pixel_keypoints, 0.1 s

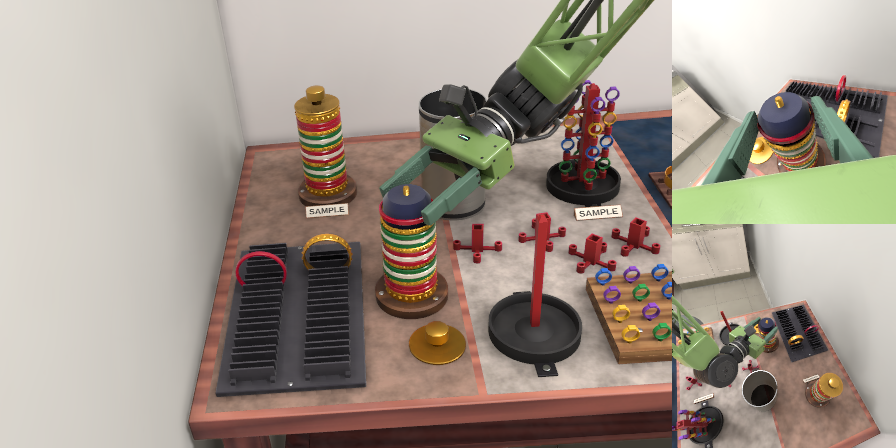R 90 -26 928, -73 62 -28, -61 -40 69, 68. Base. Camera 1515, -10 -82 -57

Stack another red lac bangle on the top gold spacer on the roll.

R633390503592492505548454501 B500500500
